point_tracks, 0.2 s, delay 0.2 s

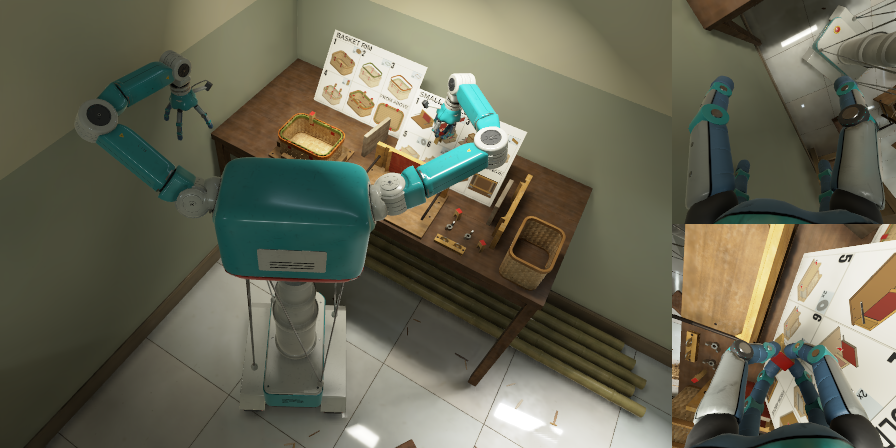R 369 -320 1805, -16 60 78, 82 -37 45, 16, tips 0 -14 122, 9 0 122, 0 15 122, -13 0 123. L -475 -330 1643, -6 60 80, 98 18 -7, 126, tips 0 73 123, 73 0 123, 0 -73 123, -73 0 123. Base. Camera 1461, 6 -60 -80
0: (450.8, 106.1, 1.711)
1: (435.8, 134.1, 1.797)
2: (443.1, 131.2, 1.813)
3: (0.000, -0.014, 0.122)
4: (0.009, 0.000, 0.122)
5: (0.000, 0.015, 0.122)
6: (-0.013, 0.000, 0.123)
10: (180.5, 90.5, 1.547)
11: (209.3, 124.4, 1.638)
12: (165.6, 116.7, 1.648)
13: (0.000, 0.073, 0.123)
14: (0.073, 0.000, 0.123)
15: (0.000, -0.073, 0.123)
16: (-0.073, 0.000, 0.123)
base: (0.000, 0.000, 0.000)

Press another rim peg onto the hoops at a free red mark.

0: (422.6, 100.2, 1.733)
1: (410.9, 127.9, 1.821)
2: (414.9, 126.0, 1.831)
3: (0.000, 0.012, 0.103)
4: (-0.024, 0.001, 0.094)
5: (0.001, -0.023, 0.088)
6: (0.026, 0.001, 0.087)
10: (180.4, 90.5, 1.547)
11: (209.2, 124.4, 1.639)
12: (165.6, 116.6, 1.649)
base: (0.001, 0.000, 0.000)
